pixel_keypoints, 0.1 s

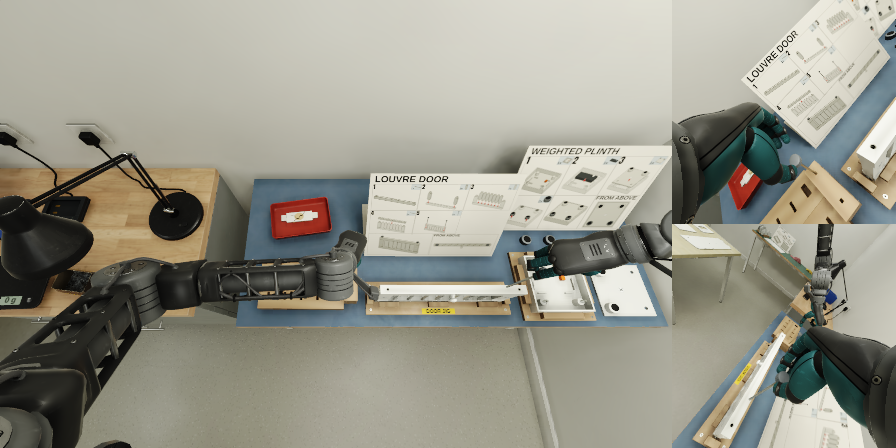R 431 101 604, 0 38 93, -100 4 -2, 13, tips 15 32 124, 21 60 125, 3 60 125, -10 40 66. L 45 88 757, -1 40 92, -34 86 -37, 36, tips 15 -22 124, 23 -72 125, 6 -72 125, -10 -40 66. Base. Head 16 67. Camera 1733, 0 -39 -92

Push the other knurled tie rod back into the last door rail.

R774548502729572501719573501t501514495i499490496m500496499r500500501 L520526500512566498520533502t500500500i500500500m500500500r500500500 B500500500
